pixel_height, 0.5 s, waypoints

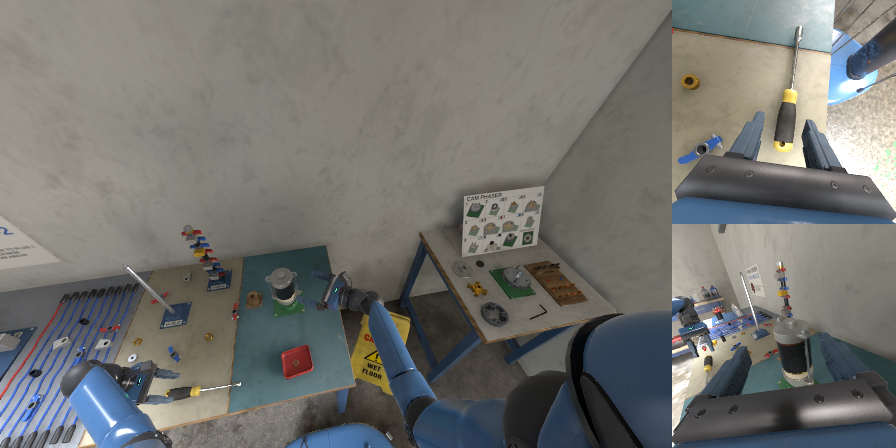R -98 720 431, -94 9 33, 33 0 95, 94. L -506 871 171, 49 87 8, 14 1 -99, 52. Base. Camera 939, 0 70 71, 100 0 0

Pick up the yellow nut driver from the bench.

R306285218 L172391060499500500500 B500500500
